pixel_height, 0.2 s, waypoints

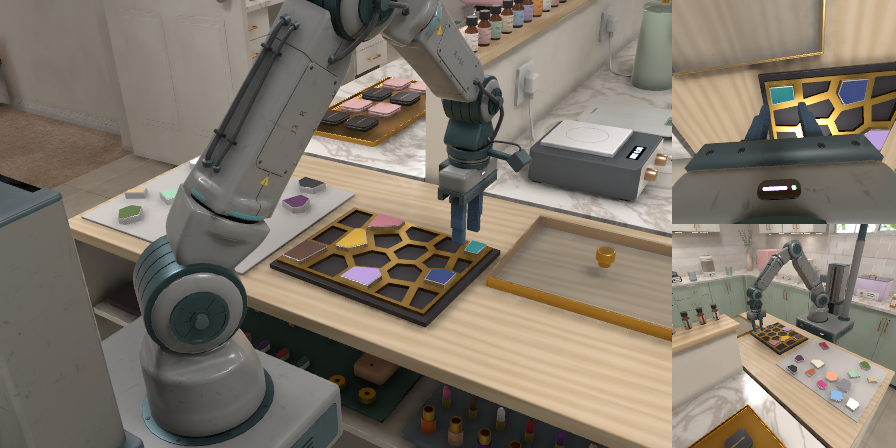R 182 556 994, 0 100 0, -61 0 -80, 40. Camera 609, -3 47 88, 100 5 0

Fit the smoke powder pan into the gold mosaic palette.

R441219060500500500505
